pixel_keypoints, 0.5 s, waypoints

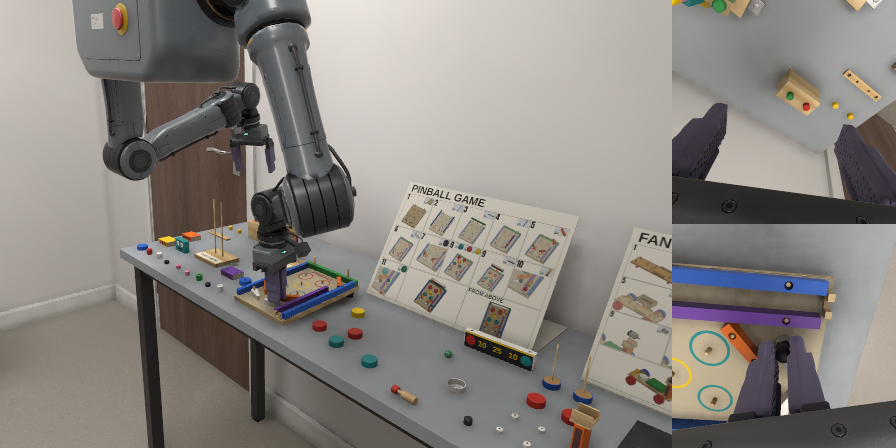R -132 158 1188, 1 94 33, -50 29 -81, 13. L -234 -166 1544, 7 88 47, -94 -9 32, 94. Base. Camera 536, 3 -96 -28

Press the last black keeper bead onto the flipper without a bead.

R437527499447596504434608494 L413354500
